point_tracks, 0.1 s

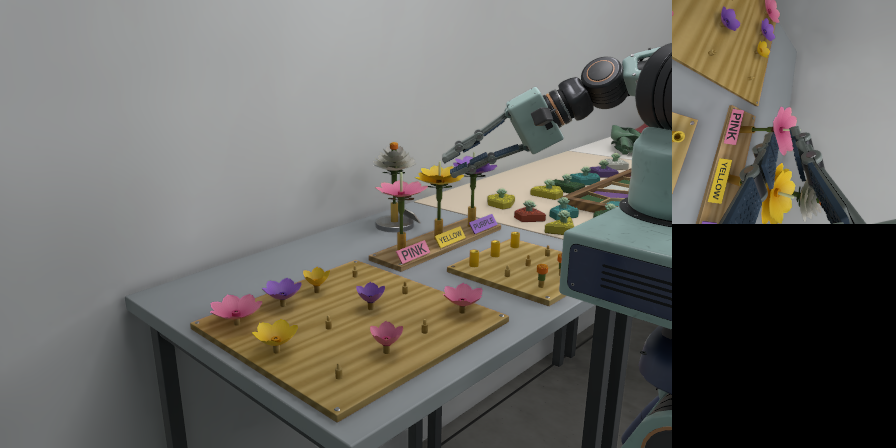R 223 -115 1187, -83 44 33, -53 -81 -25, 20. Base. Camera 475, -4 -95 -32
0: (516.6, 128.5, 1.148)
1: (461.4, 169.6, 1.192)
2: (450.9, 151.4, 1.182)
base: (0.000, 0.000, 0.000)

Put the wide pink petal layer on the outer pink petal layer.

0: (501.1, 133.6, 1.121)
1: (446.3, 177.1, 1.163)
2: (434.9, 158.9, 1.153)
